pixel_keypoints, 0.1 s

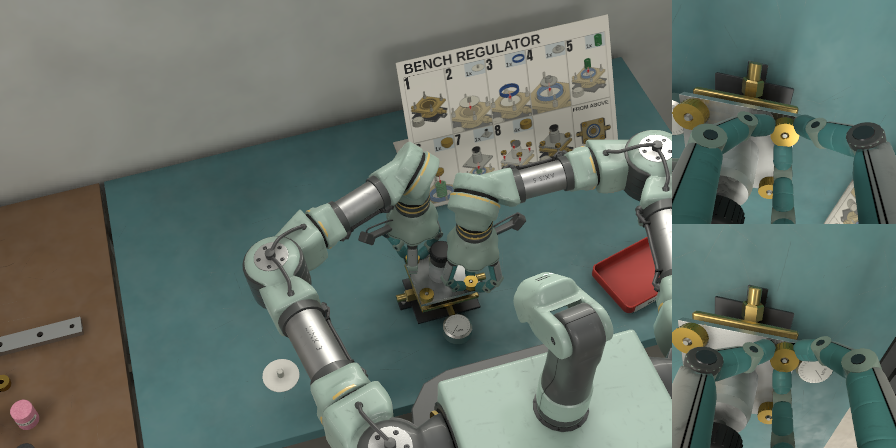R 238 101 1728, 7 61 79, -5 79 -61, 18, tips 0 -17 145, 15 10 145, -15 7 145. L 139 59 1768, 7 61 79, -84 -39 38, 19, tips 0 18 145, 15 -9 145, -14 -9 145. Base. Camera 1523, -7 -61 -79

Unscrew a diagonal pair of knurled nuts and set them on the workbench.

R635522500629576497637590502t500506497i491494495m511496495 L575485500568548496582546504t500495497i492504496m507506496 B500500500
